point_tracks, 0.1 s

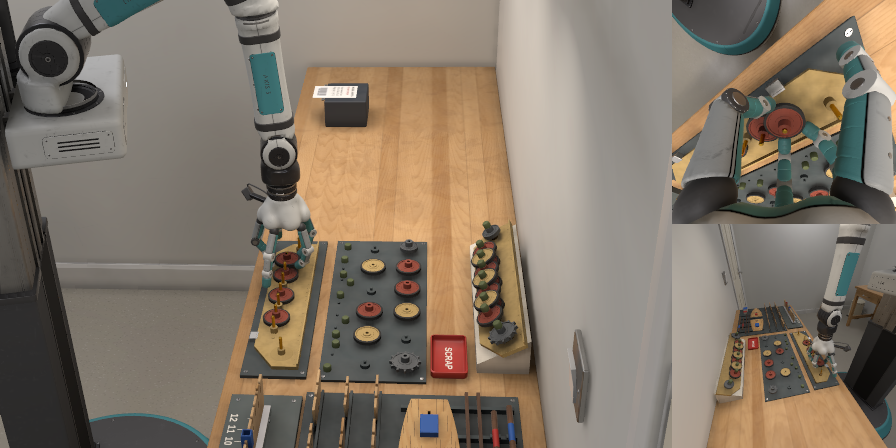R -101 69 2082, 3 85 52, 100 1 -8, 46, tips 0 -30 146, 89 -29 145, 18 25 146, -18 26 146, -89 -29 145. Base. Camera 1173, -4 -85 -52
0: (282.1, 205.9, 2.019)
1: (269.8, 256.3, 2.085)
2: (301.7, 256.8, 2.079)
3: (0.000, -0.030, 0.146)
4: (0.089, -0.029, 0.145)
5: (0.018, 0.025, 0.146)
6: (-0.018, 0.026, 0.146)
7: (-0.089, -0.029, 0.145)
base: (0.000, 0.000, 0.000)

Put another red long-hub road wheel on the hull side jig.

0: (282.0, 206.8, 2.020)
1: (273.4, 257.2, 2.084)
2: (298.0, 257.5, 2.080)
3: (0.000, -0.019, 0.141)
5: (0.011, 0.016, 0.142)
6: (-0.013, 0.017, 0.142)
